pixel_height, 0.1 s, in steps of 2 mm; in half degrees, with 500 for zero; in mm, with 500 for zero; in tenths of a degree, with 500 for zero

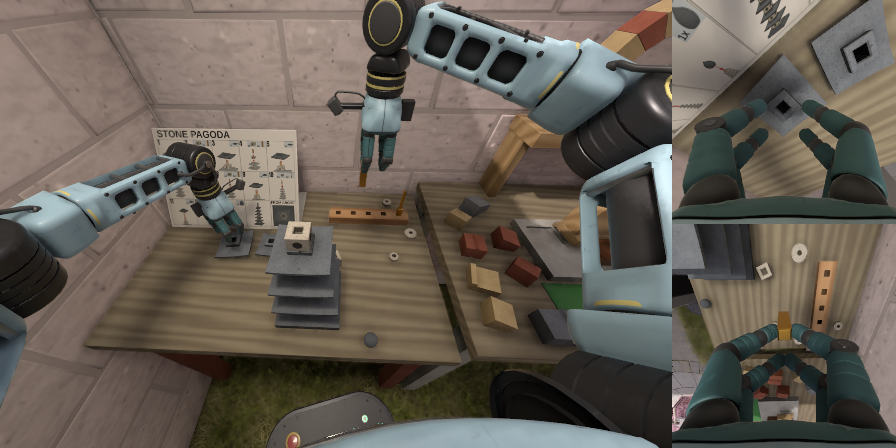R 77 255 403, 0 100 2, 4 -2 100, 8, tips 18 -12 130, 19 13 131, -19 6 129, -19 -5 129. L -302 475 415, 0 100 0, 77 0 -64, 36, tips 19 26 131, 19 -26 131, -19 -26 131, -19 26 131. Base. Camera 1253, 0 74 68, 100 0 0

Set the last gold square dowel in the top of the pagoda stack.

R358156521499501500492t500511495i500481491m500488494r500512494 L228229389500500500501t500500500r500500500 B500500500
